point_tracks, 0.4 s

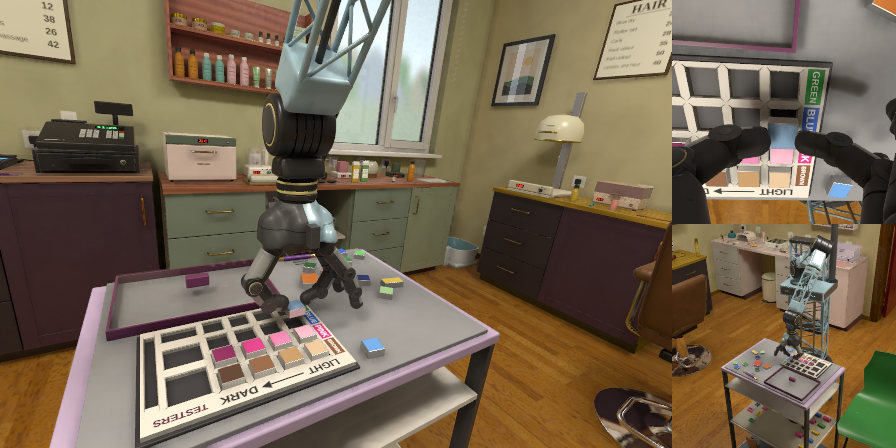R -67 131 517, -5 96 29, 86 -10 50, 20, tips 0 -24 158, 30 101 173, 0 20 160, -30 100 173. Base. Camera 329, 8 -96 -28
0: (295.3, 233.5, 0.482)
1: (282.4, 306.1, 0.507)
2: (305.3, 300.4, 0.527)
3: (0.000, -0.024, 0.158)
4: (0.030, 0.101, 0.173)
5: (0.000, 0.020, 0.160)
6: (-0.030, 0.100, 0.173)
base: (0.000, 0.000, 0.000)

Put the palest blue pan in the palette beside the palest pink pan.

0: (295.5, 240.1, 0.485)
1: (287.0, 310.8, 0.514)
2: (301.3, 307.1, 0.526)
3: (0.000, -0.021, 0.157)
4: (0.030, 0.103, 0.172)
5: (0.000, 0.017, 0.159)
6: (-0.030, 0.103, 0.172)
